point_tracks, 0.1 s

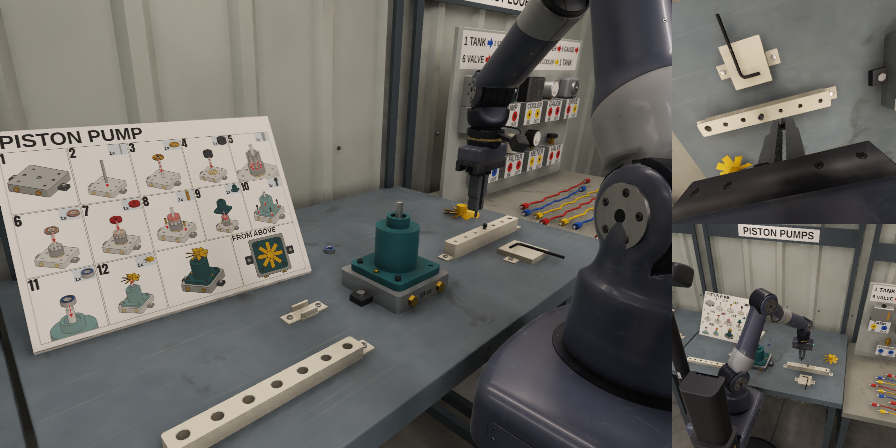R 286 -41 877, -2 94 34, -73 22 -65, 8. Base. Camera 352, 1 -94 -34
0: (482.6, 144.0, 0.836)
1: (478.3, 201.5, 0.886)
2: (471.2, 204.2, 0.868)
base: (0.000, 0.000, 0.000)

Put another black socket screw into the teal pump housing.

0: (472.5, 141.0, 0.817)
1: (467.7, 200.3, 0.864)
2: (462.3, 202.2, 0.851)
